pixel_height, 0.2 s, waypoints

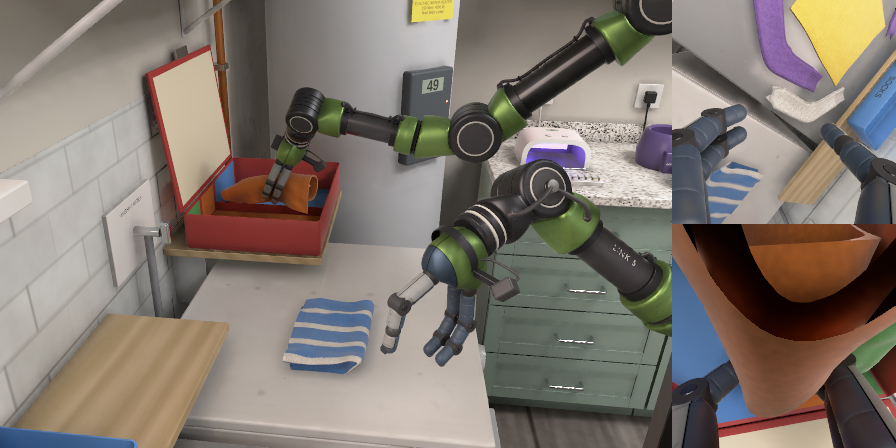R -143 512 1259, -42 91 -4, -12 -10 -99, 15, tips 0 -29 145, 12 2 148, -12 3 147. L 102 433 585, -40 88 -26, -74 -47 -47, 69, tips 0 43 145, 12 -42 147, -12 -43 147. Base. Camera 628, 0 42 91, 100 -1 0

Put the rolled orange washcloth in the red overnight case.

R270199109500499497486t500506499i500492496m500494497 L415344194500500500501t500500500i500500500m500500500 B500500500
